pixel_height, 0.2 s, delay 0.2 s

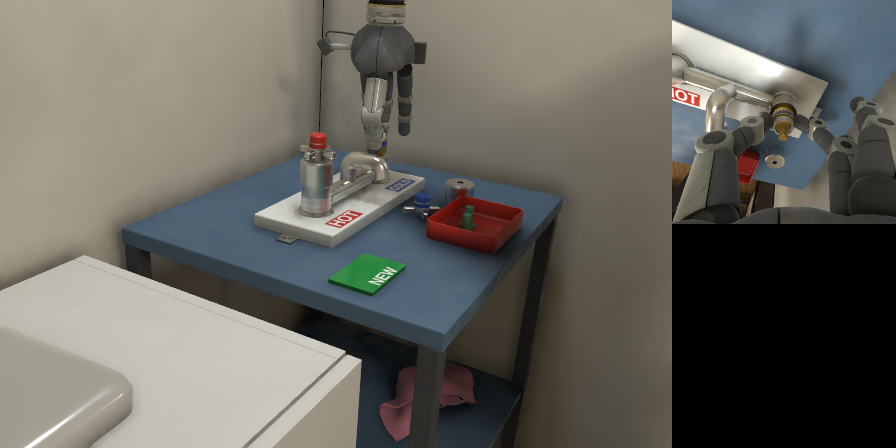R 78 278 1042, 0 100 0, 23 0 97, 26, tips 0 -27 175, 30 95 176, 0 22 178, -30 95 176. Base. Camera 369, 2 38 92, 100 -4 0

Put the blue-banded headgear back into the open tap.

R377136091500593500485t500510497i500500500m500486495r500500500 B500500500
